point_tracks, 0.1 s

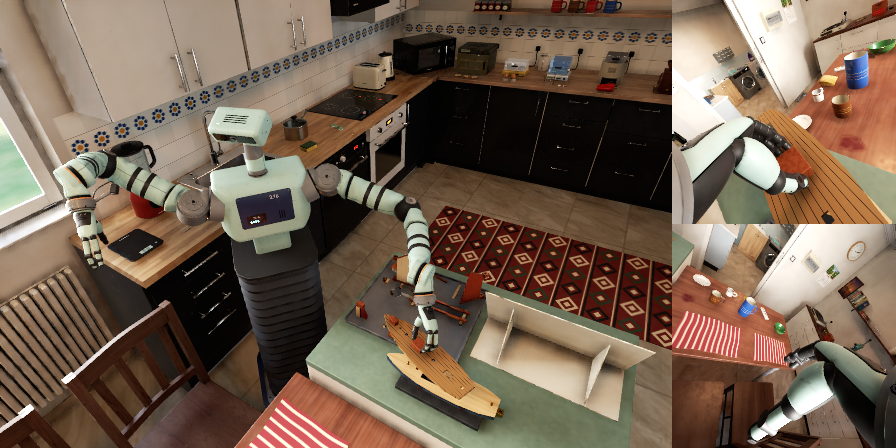R -610 74 1042, 7 81 58, 28 55 -79, 81, tips 13 -10 103, 18 89 104, 3 90 105. L 247 349 1169, -21 89 41, -45 -46 77, 35, tips 15 -14 105, 18 -62 107, 3 -60 107. Base. Camera 1164, -7 -81 -58
0: (80.7, 213.6, 0.971)
1: (104.4, 240.2, 1.081)
2: (97.4, 263.5, 1.002)
3: (0.013, -0.010, 0.103)
4: (0.018, 0.089, 0.104)
5: (0.003, 0.090, 0.105)
10: (432.2, 309.6, 1.120)
11: (414.0, 336.1, 1.190)
12: (425.4, 348.9, 1.148)
13: (0.015, -0.014, 0.105)
14: (0.018, -0.062, 0.107)
15: (0.003, -0.060, 0.107)
base: (0.000, 0.000, 0.000)

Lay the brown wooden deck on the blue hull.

0: (80.6, 213.7, 0.971)
1: (104.4, 240.4, 1.081)
2: (97.4, 263.6, 1.002)
10: (438.6, 314.7, 1.105)
11: (422.0, 345.0, 1.163)
12: (432.7, 353.5, 1.136)
13: (0.015, -0.030, 0.102)
14: (0.017, -0.053, 0.105)
15: (0.003, -0.051, 0.104)
